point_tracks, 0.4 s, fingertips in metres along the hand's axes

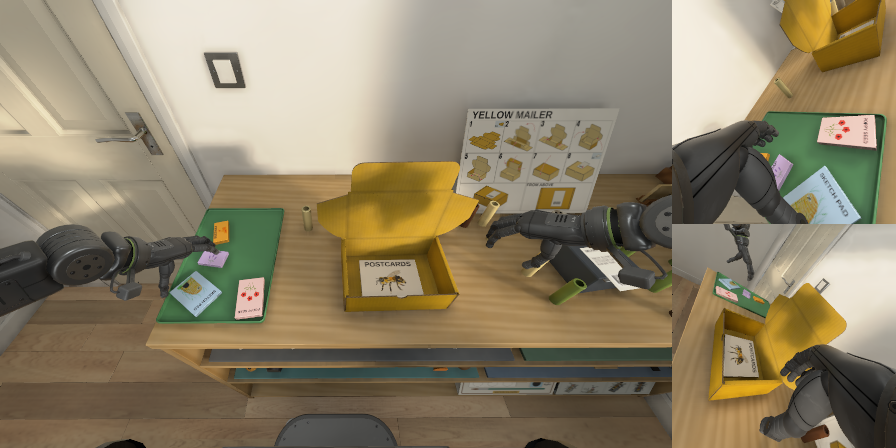R 322 53 471, -11 59 80, -76 -57 32, 55, tips 12 6 104, 17 73 105, 4 73 105, -10 74 102, -23 75 91. L -311 103 548, 1 66 75, -55 63 -55, 81, tips 13 23 96, 18 -101 96, 4 -102 97, -10 -102 94, -24 -98 78. Base. Head 0 49. Camera 583, 0 -66 -75
0: (561.8, 211.3, 0.374)
1: (528.7, 264.3, 0.459)
2: (489.4, 239.9, 0.482)
3 thumb: (0.012, 0.006, 0.104)
4 index: (0.017, 0.073, 0.105)
5 middle: (0.004, 0.073, 0.105)
6 ring: (-0.010, 0.074, 0.102)
7 little: (-0.023, 0.075, 0.091)
10: (162.0, 236.5, 0.458)
11: (170.1, 289.0, 0.520)
12: (210.1, 254.6, 0.575)
13 thumb: (0.013, 0.023, 0.096)
14 index: (0.018, -0.101, 0.096)
15 middle: (0.004, -0.102, 0.097)
16 ring: (-0.010, -0.102, 0.094)
17 little: (-0.024, -0.098, 0.078)
base: (0.000, 0.000, 0.000)
head: (-0.002, 0.850)

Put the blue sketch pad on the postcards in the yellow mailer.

0: (561.0, 211.0, 0.375)
1: (528.3, 264.0, 0.460)
2: (488.9, 239.6, 0.483)
3 thumb: (0.012, 0.005, 0.104)
7 little: (-0.023, 0.076, 0.091)
10: (154.0, 247.4, 0.481)
11: (161.8, 296.2, 0.544)
12: (201.8, 263.0, 0.598)
14 index: (0.018, -0.101, 0.097)
15 middle: (0.004, -0.102, 0.098)
16 ring: (-0.010, -0.102, 0.095)
17 little: (-0.024, -0.100, 0.077)
head: (-0.003, 0.847)
